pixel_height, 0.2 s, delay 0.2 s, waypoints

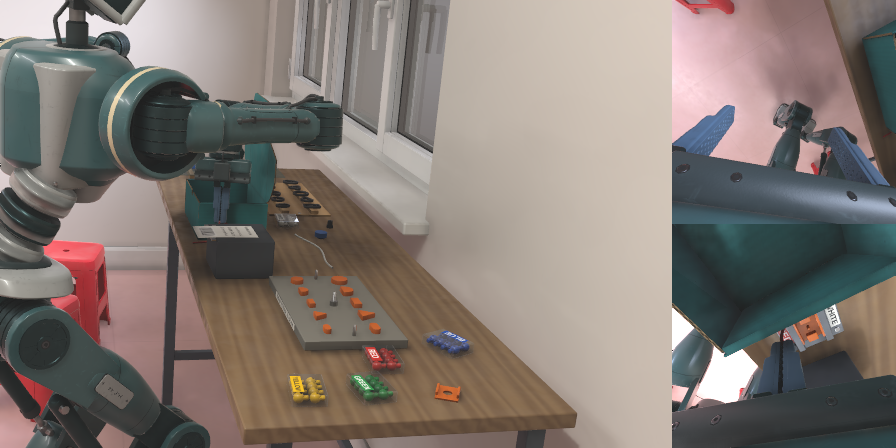R -194 522 1877, 1 98 -18, 100 0 1, 2. L -463 419 2049, -1 100 0, 90 1 -44, 110. Base. Camera 584, 2 27 96, 100 -9 0

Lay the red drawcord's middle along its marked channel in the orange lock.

R219220054498500500499 L109141164 B500500500
